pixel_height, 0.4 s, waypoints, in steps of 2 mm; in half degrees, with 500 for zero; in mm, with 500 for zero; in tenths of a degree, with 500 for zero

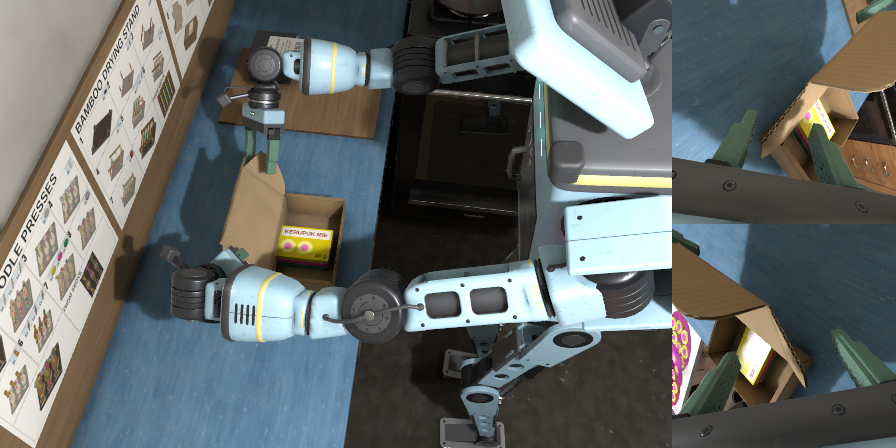R -178 1098 898, -10 77 -63, -53 50 69, 94. L -219 1104 650, 14 71 69, 74 -54 41, 53. Base. Camera 2048, -1 83 56, 100 1 0

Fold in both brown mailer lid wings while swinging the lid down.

R268163478511508506492 L238260476490491509492 B500500500
